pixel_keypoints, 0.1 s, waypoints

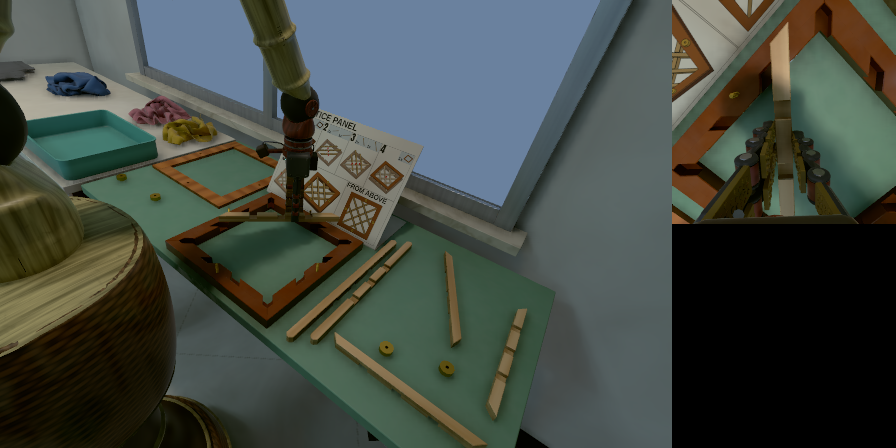R -107 -31 867, -11 81 57, 16 58 -80, 17. Base. Camera 567, 12 -81 -57

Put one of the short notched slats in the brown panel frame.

R449419523448476517448485526 B500499500
